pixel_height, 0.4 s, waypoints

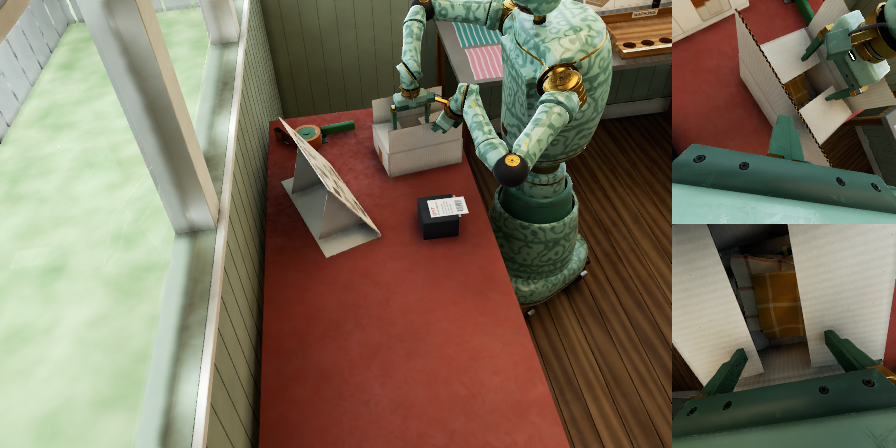R 133 1247 1765, 0 100 0, -97 0 -23, 108. L 200 1158 1602, -38 80 46, 54 -21 81, 0. Base. Camera 1353, -8 70 71, 99 11 0

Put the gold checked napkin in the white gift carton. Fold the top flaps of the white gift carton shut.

R410122105500500500499 L434126195500499500501 B500500500
